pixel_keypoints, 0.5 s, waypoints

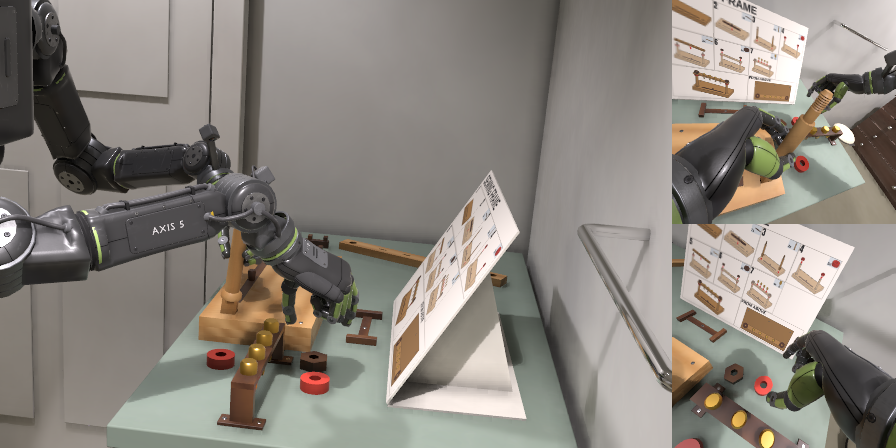R -23 127 1200, -7 81 59, 100 5 5, 40, tips 15 9 125, 15 84 125, 6 43 75, -10 40 66, -21 39 59. L -155 47 1374, -18 74 -65, -98 -16 8, 17, tips 16 -32 123, 24 -64 125, 7 -64 124, -10 -43 56, -22 -42 51. Base. Camera 547, 7 -96 -25

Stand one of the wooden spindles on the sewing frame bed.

R488534500463635500502638500t500500500i500499500m500500500r500500500l501500500 L413467511391545508403546508t500479492i498512496m499511496r500500500l501501501 B500500500
